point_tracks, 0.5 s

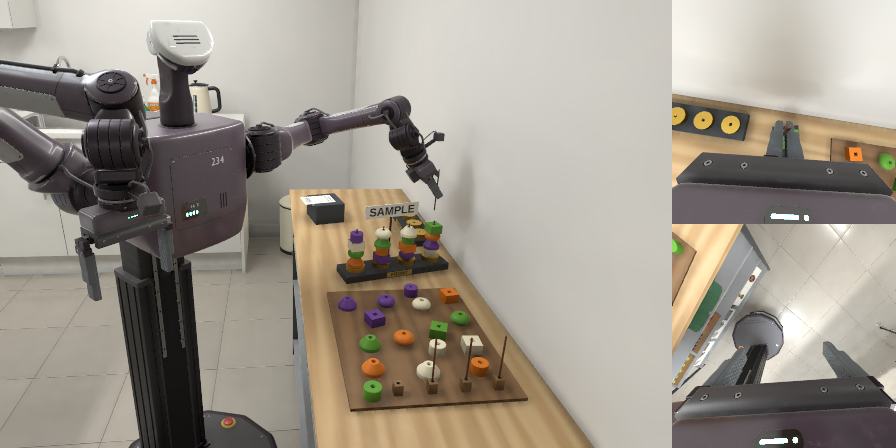R -314 81 775, -4 92 39, -62 28 -73, 110. L 298 -90 1476, 53 73 42, 20 38 -90, 3. Base. Camera 702, 3 -92 -38
0: (121.6, 202.5, 0.729)
1: (168.1, 261.2, 0.823)
2: (90.4, 291.5, 0.728)
10: (417.5, 160.4, 1.425)
11: (438.0, 193.7, 1.465)
12: (435.0, 191.2, 1.486)
base: (0.000, 0.000, 0.000)

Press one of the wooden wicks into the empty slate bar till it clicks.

0: (121.6, 202.8, 0.729)
1: (168.1, 261.5, 0.823)
2: (90.4, 291.8, 0.728)
10: (408.3, 149.6, 1.525)
11: (425.3, 178.9, 1.585)
12: (421.4, 177.1, 1.602)
